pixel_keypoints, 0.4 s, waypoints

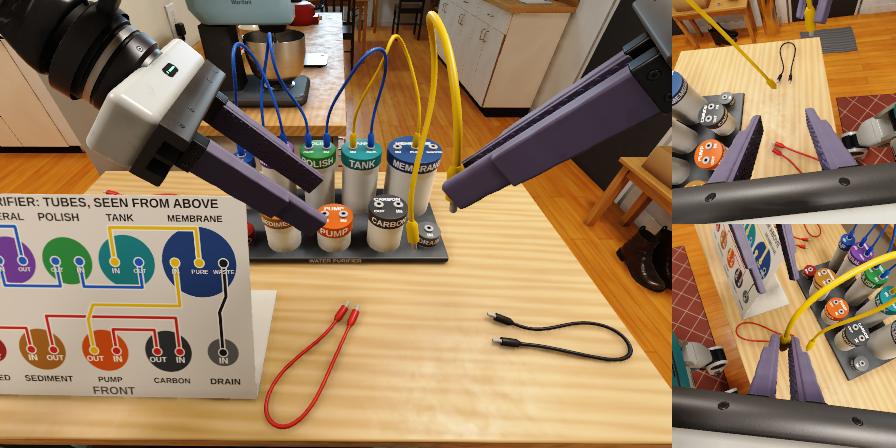R 103 -33 243, -51 39 77, 50 -59 63, 13. L -28 -26 314, 72 47 52, 8 68 -73, 56. Base. Head 0 43. Camera 508, 0 -73 -68

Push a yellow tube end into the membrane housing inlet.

R838250498627444516634424483 L360346500 B500500500
